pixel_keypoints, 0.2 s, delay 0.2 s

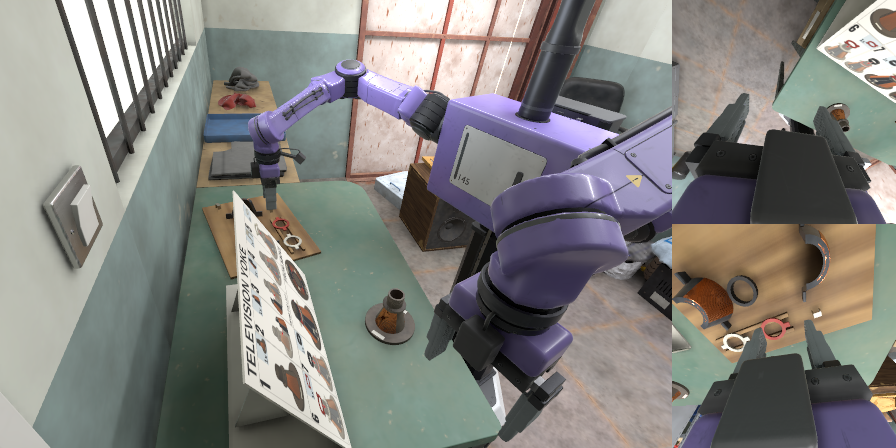R -192 -71 1023, -7 82 57, -28 -56 78, 56. L 149 174 388, -7 81 58, -54 -52 66, 94. Base. Camera 638, 7 -81 -58

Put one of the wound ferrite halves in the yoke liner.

R424403533427468533425449531 L672628499 B500500500
